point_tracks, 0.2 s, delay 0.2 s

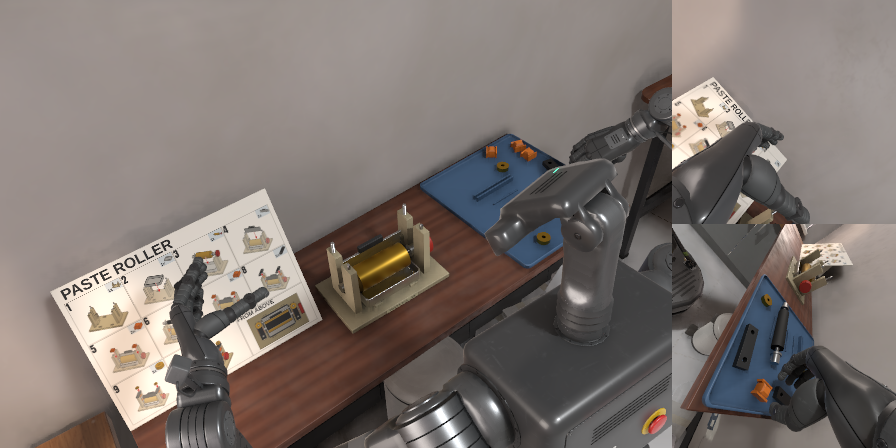R 589 -120 1382, -1 39 92, -95 27 -12, 34, tips 15 22 124, 21 71 125, 4 71 125, -12 72 121, -28 74 110. L -157 81 869, 51 -68 53, 85 31 -42, 96, tips 15 12 123, 21 -106 124, 4 -106 125, -13 -107 122, -28 -104 102. Base. Camera 1002, -11 -71 -69
0: (612.8, 144.4, 1.271)
1: (600.7, 168.1, 1.385)
2: (579.7, 174.2, 1.378)
3: (0.015, 0.022, 0.124)
4: (0.021, 0.071, 0.125)
5: (0.004, 0.071, 0.125)
6: (-0.012, 0.072, 0.121)
7: (-0.028, 0.074, 0.110)
10: (173.4, 344.3, 0.806)
11: (259.1, 293.4, 0.845)
12: (196.8, 265.5, 0.893)
13: (0.015, 0.012, 0.123)
14: (0.021, -0.106, 0.124)
15: (0.004, -0.106, 0.125)
16: (-0.013, -0.107, 0.122)
17: (-0.028, -0.104, 0.102)
base: (0.000, 0.000, 0.000)

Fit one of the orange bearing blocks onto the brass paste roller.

0: (609.9, 152.4, 1.286)
1: (598.1, 175.3, 1.400)
2: (577.4, 181.3, 1.393)
3: (0.015, 0.023, 0.124)
10: (173.4, 344.3, 0.806)
11: (259.1, 293.4, 0.845)
12: (196.9, 265.5, 0.893)
